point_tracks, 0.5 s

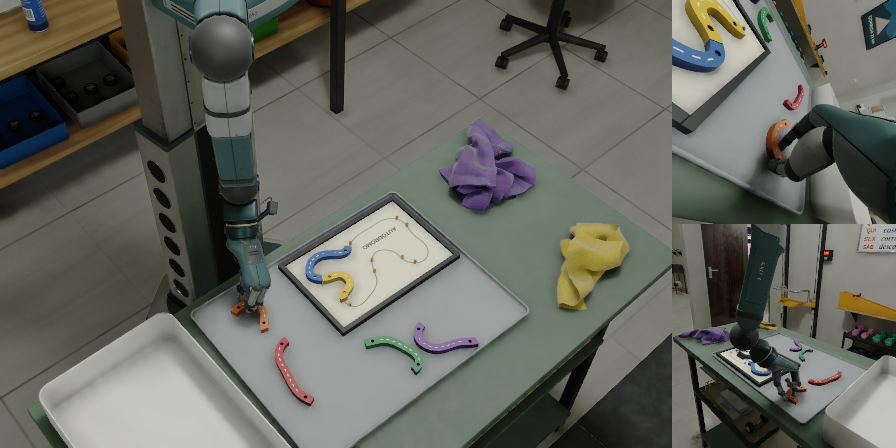R -175 152 1659, -29 75 60, 46 66 -59, 8, tips 15 30 124, 16 62 126, 6 44 69. Camera 1379, 1 -65 -76
0: (259.4, 256.8, 1.587)
1: (242.2, 296.4, 1.667)
2: (247.9, 306.5, 1.651)
3: (0.015, 0.030, 0.124)
4: (0.016, 0.062, 0.126)
5: (0.006, 0.044, 0.069)

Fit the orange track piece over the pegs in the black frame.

0: (259.3, 256.7, 1.587)
1: (242.9, 297.7, 1.665)
2: (247.1, 305.0, 1.653)
3: (0.015, 0.035, 0.125)
4: (0.016, 0.057, 0.126)
5: (0.006, 0.044, 0.075)
